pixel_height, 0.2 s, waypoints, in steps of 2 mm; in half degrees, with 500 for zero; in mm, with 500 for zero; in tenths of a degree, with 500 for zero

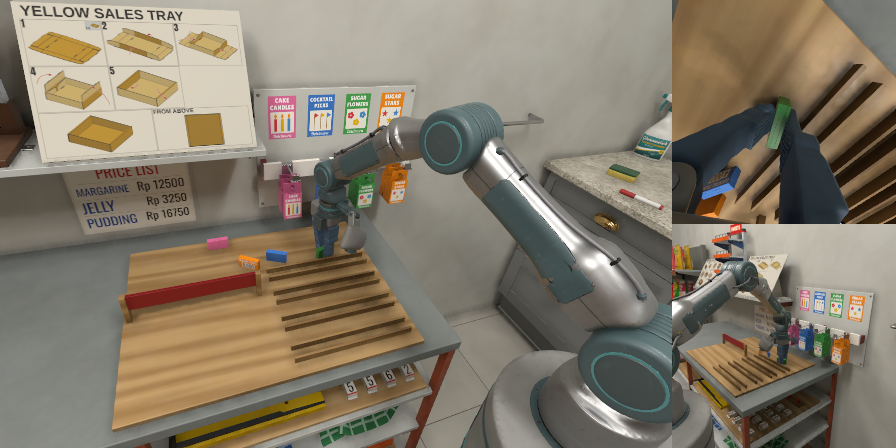R 25 677 841, 0 100 0, 64 0 -77, 13. Base. Camera 1507, 4 57 82, 100 -7 0

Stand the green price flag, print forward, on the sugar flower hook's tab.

R326249415500500500497
